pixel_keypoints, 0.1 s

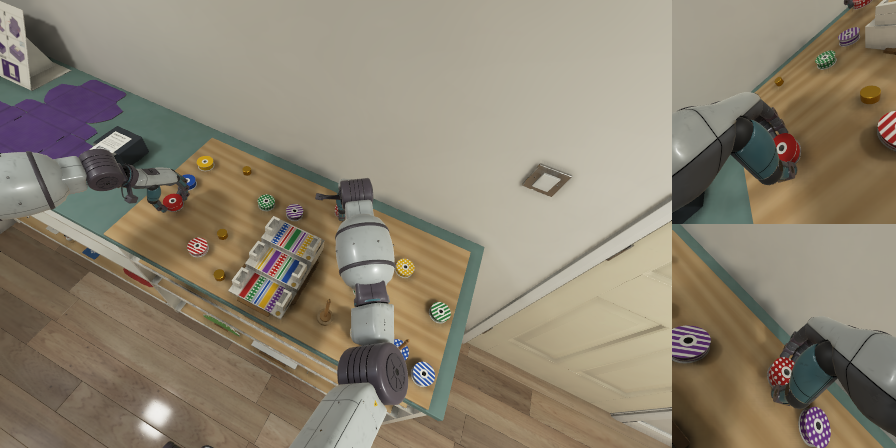R 23 -54 1118, -10 56 82, 11 -81 57, 50, tips 21 24 153, 30 94 154, 5 95 154. L -539 -75 1060, -10 56 82, -61 62 -50, 51, tips 22 -23 153, 30 -94 154, 6 -94 154. Base. Camera 944, 10 -56 -82

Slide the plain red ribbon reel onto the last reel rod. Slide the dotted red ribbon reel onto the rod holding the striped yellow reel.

R513445457507489464509470457t502519497i500486498m501492499 L330429467335474473350459467t501481497i499515498m500507499 B500500500
